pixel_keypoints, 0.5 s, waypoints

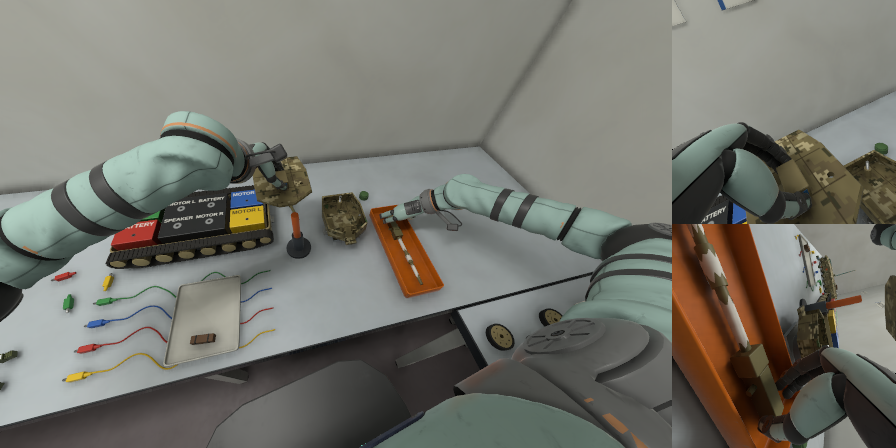R 169 -16 678, -20 18 96, -96 15 -23, 30, tips 12 18 105, 18 61 106, 4 61 106. L -113 -94 457, 36 40 84, 28 81 -51, 32, tips 14 -16 104, 17 -61 105, 3 -61 105. Base. Head -22 43. Camera 1322, 6 -61 -79

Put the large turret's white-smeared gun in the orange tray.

R585432502575452502557453508t500498500i500502500m500502500 L402365498445440507442420491t501477493i500515496m500507498 B500500500
